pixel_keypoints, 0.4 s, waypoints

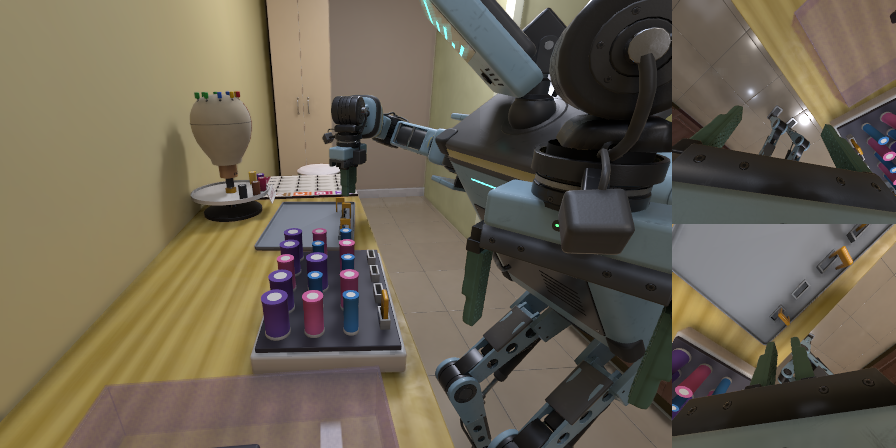R 35 -93 935, 2 93 37, 59 -31 75, 21. L 169 95 273, 2 93 38, -69 -26 68, 110. Base. Camera 414, -2 -93 -38

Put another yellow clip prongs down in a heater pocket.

R504376646503436640507431641 L745462500631622500813745499 B500500500
